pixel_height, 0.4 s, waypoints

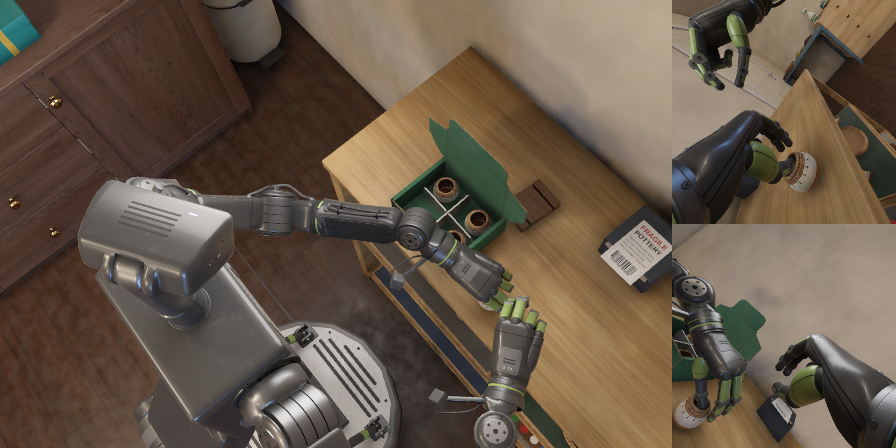R 141 1261 327, 33 63 70, 8 -76 65, 16, tips 15 31 124, 23 63 125, 6 63 125, -10 40 66, -21 39 60. L 122 1401 392, 52 85 -11, -56 44 70, 16, tips 15 -32 124, 23 -63 125, 6 -63 125, -10 -40 66, -21 -39 60. Base. Camera 1450, -13 92 37, 99 14 0

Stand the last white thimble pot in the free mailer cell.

R517311189500500500501t500500500i500500500r500500500l500500500 L498300042501500500501t500501500m500500500r500500500l499500499 B500500500
